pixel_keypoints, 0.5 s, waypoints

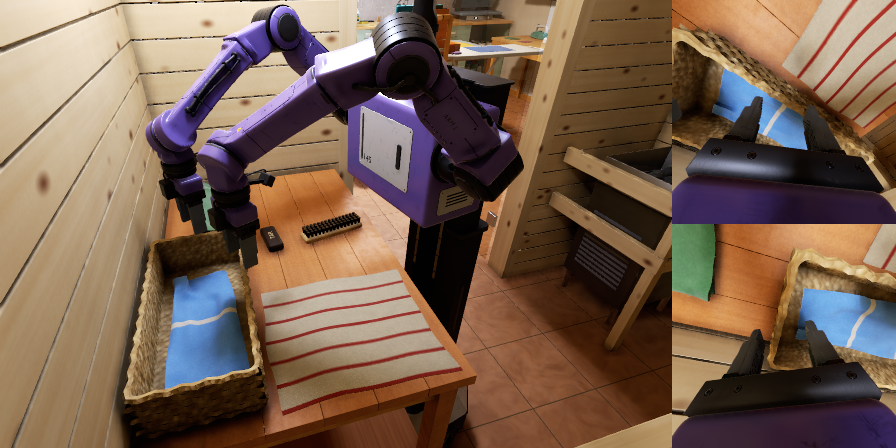R -325 -6 889, 1 84 55, 66 41 -64, 58. L -191 59 788, 0 84 54, 66 41 -63, 58. Base. Camera 1418, 0 -84 -54

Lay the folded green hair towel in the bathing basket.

R346423504351484503365504503 L396464503414554503396528503 B500500377
